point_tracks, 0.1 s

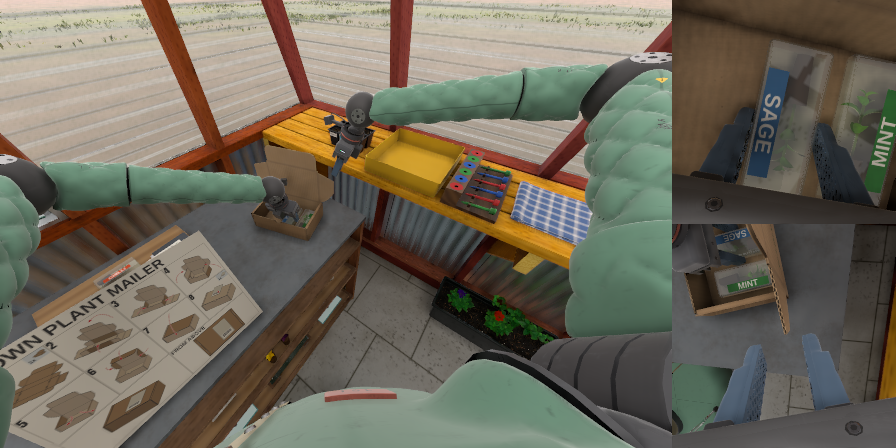R 4 -186 759, -31 57 76, 34 -68 65, 30. L -186 -27 916, 11 39 91, 94 26 -23, 47. Base. Head -13 47. Camera 1480, 0 -67 -74
0: (349.0, 137.8, 0.667)
1: (333.6, 172.1, 0.742)
2: (338.6, 164.4, 0.775)
10: (279.4, 202.2, 0.806)
11: (296.7, 218.4, 0.908)
12: (282.2, 214.3, 0.923)
base: (0.000, 0.000, 0.000)
head: (-0.221, 0.822)

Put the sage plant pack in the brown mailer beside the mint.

0: (348.9, 137.8, 0.668)
1: (333.6, 172.1, 0.743)
2: (338.6, 164.4, 0.775)
10: (279.4, 202.3, 0.807)
11: (298.4, 218.9, 0.907)
12: (280.5, 213.9, 0.925)
